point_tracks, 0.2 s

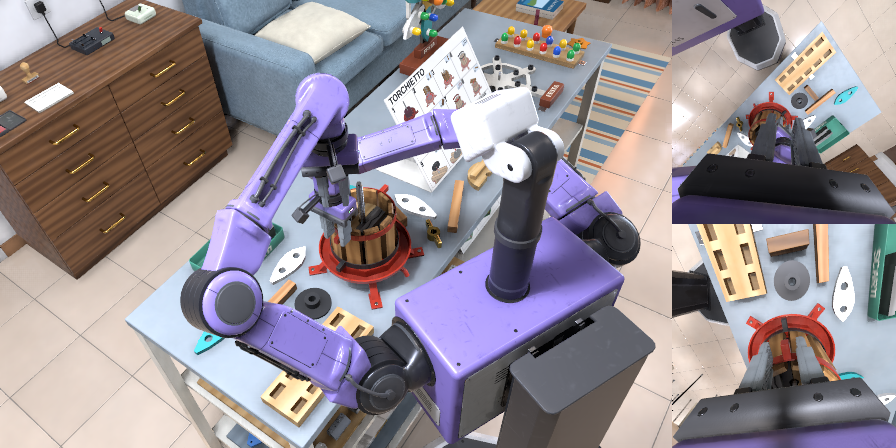R 3 25 1356, 9 68 73, -80 -39 46, 34. L -1 -48 1066, 10 68 73, -99 6 8, 24. Base. Camera 1206, -10 -68 -73
0: (331.0, 196.3, 1.269)
1: (346.0, 238.8, 1.344)
2: (326.7, 229.2, 1.369)
10: (327.1, 143.7, 0.978)
11: (322.2, 196.6, 1.068)
12: (346.8, 195.2, 1.064)
base: (0.000, 0.000, 0.000)

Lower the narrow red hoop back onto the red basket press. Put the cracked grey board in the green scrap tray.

0: (345.2, 181.9, 1.233)
1: (359.7, 226.8, 1.307)
2: (340.6, 216.4, 1.335)
10: (327.6, 143.5, 0.978)
11: (322.6, 196.5, 1.067)
12: (347.2, 195.1, 1.064)
